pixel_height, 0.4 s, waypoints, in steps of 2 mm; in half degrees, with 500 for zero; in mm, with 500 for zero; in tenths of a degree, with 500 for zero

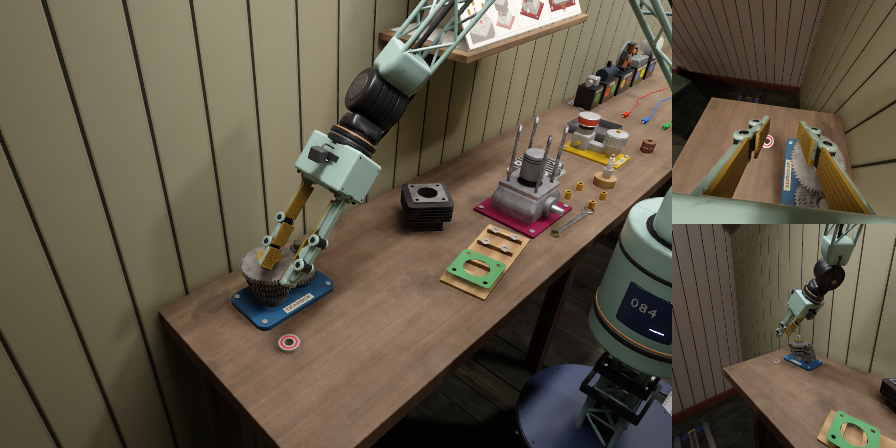R -94 593 720, -50 75 -45, -67 0 74, 55. Base. Camera 1680, 0 57 82, 100 -1 0

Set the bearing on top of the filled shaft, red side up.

R289313501500500500500 B500500500
